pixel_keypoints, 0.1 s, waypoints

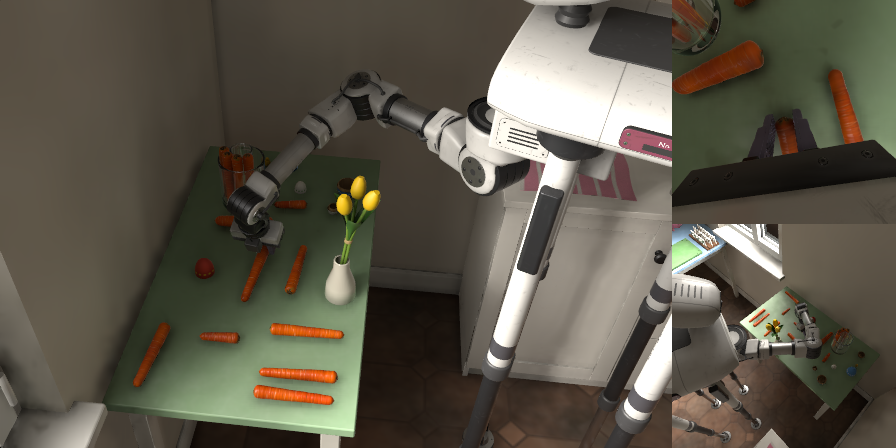R -169 56 1623, 7 42 90, 97 18 -17, 25. Base. Camera 1161, 3 -75 -67

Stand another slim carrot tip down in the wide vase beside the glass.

R418496486420525487435529488 B500500500
